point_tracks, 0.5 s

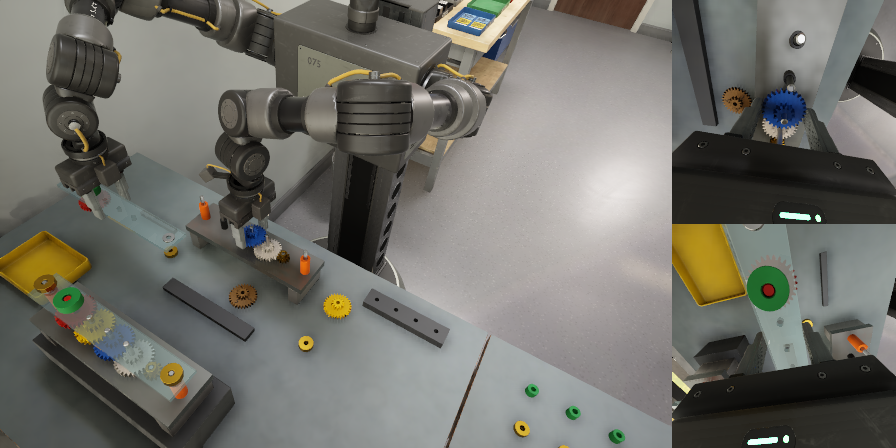R -441 -40 831, -7 68 73, 51 -60 61, 49. L -177 19 895, -6 68 73, 57 -58 58, 58. Base. Camera 774, 7 -68 -73
0: (89.2, 153.9, 0.744)
1: (95.6, 213.1, 0.810)
2: (125.1, 192.9, 0.852)
10: (246.1, 190.1, 0.807)
11: (263.6, 221.3, 0.917)
12: (238.3, 242.9, 0.872)
base: (0.000, 0.000, 0.000)

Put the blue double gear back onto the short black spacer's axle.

0: (89.0, 153.3, 0.743)
1: (97.7, 211.1, 0.813)
2: (123.0, 193.8, 0.849)
10: (246.6, 194.1, 0.815)
11: (262.2, 225.9, 0.922)
12: (240.3, 244.7, 0.882)
